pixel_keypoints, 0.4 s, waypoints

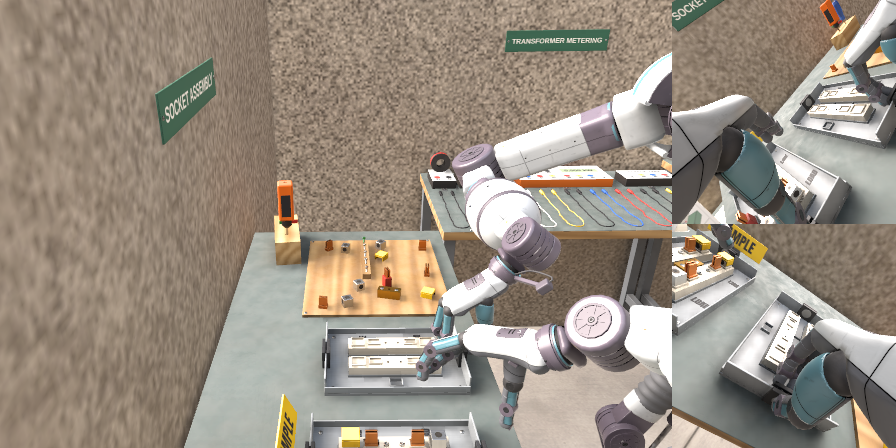R 255 249 1134, -1 92 40, -100 -1 -1, 11, tips 21 41 153, 33 72 154, 9 72 154. L 212 272 899, -30 84 45, 80 47 -36, 119, tips 21 14 152, 30 -130 154, 6 -130 154. Base. Camera 1592, -1 -91 -41

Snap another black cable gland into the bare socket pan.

R630594493633670494614670494t500498499i500502500m500502500 L661667500668788500592714500i500500500m500500500 B501499500
